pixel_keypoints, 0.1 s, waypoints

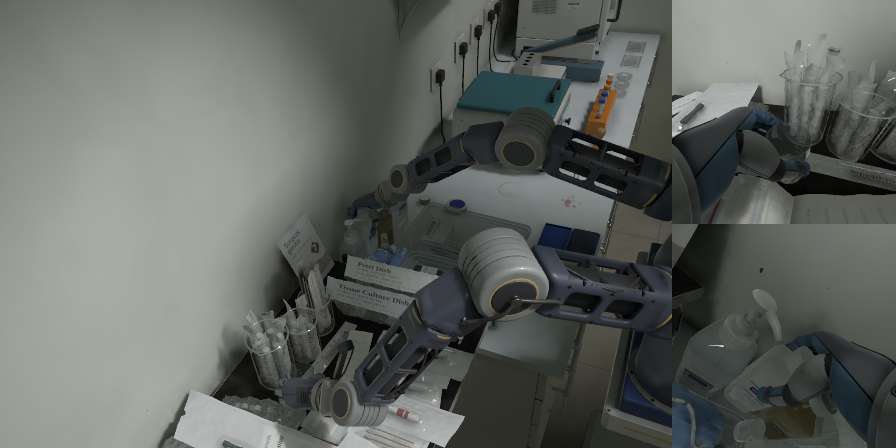R 72 5 1542, -5 80 60, -80 -40 45, 50, tips 13 8 105, 18 71 105, 4 71 105, -10 71 102. L -63 301 1118, 3 6 100, 99 -13 -3, 48, tips 13 -10 105, 18 -70 106, 3 -70 105, -11 -67 102. Camera 1791, -12 -78 -62

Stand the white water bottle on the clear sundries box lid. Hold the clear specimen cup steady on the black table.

R528417476533481479516469475t500522497i499488499m501492499r500498499 L461752499481728500453733499t500485499i500508500m500507499r500502500
